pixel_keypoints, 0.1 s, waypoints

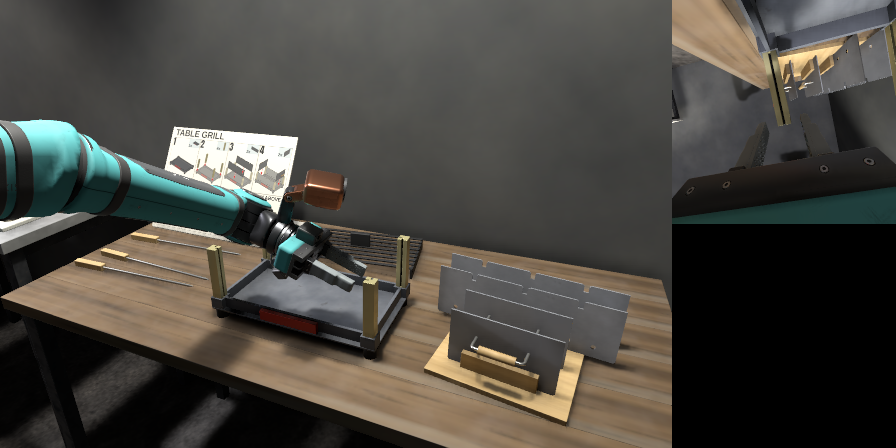R 28 87 793, 86 45 -24, 42 -36 83, 45. Base. Camera 546, -2 -92 -39

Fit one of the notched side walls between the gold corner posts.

R470487487523551498535532483 B500500500
